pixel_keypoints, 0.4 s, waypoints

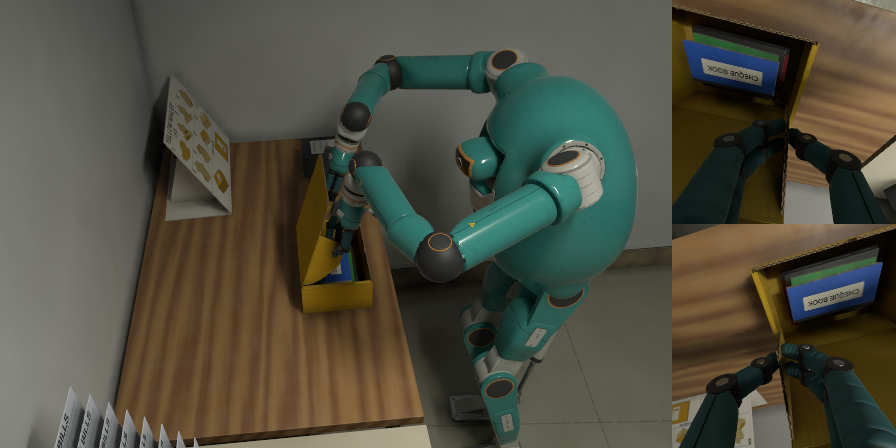R -20 -76 1799, -29 77 57, -9 57 -82, 0, tips 0 -10 145, 12 4 145, -12 7 146. L -3 58 1628, -28 77 58, 26 64 -72, 0, tips 0 10 145, 12 -5 145, -12 -5 145. Base. Camera 1238, -3 -78 -62

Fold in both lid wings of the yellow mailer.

R527418519502465514501473511t500513494i500493497m500489495 L537498519511556512509544515t500487494i500508496m500509496 B500500500
